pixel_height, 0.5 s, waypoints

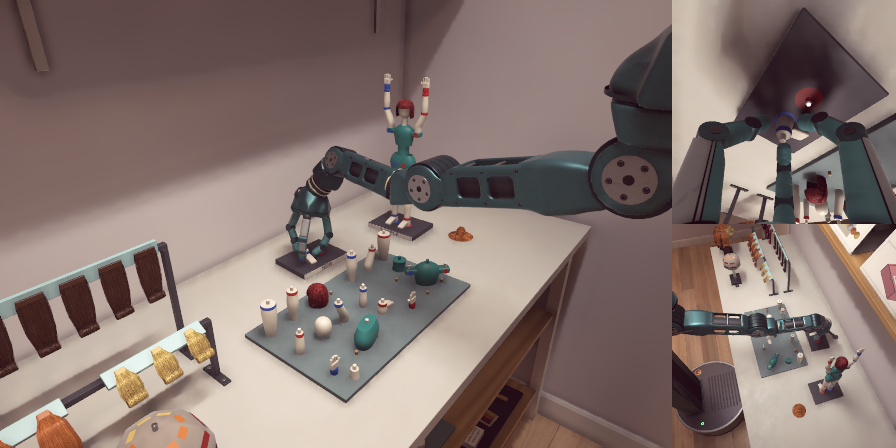R -89 556 1002, -17 96 -21, 78 0 -62, 36, tips 0 -26 152, 23 13 152, -22 13 153. Base. Camera 596, -1 44 90, 100 2 0

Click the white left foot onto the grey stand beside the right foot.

R302201169500500500501t500500500i500500500m501500500 B500500500
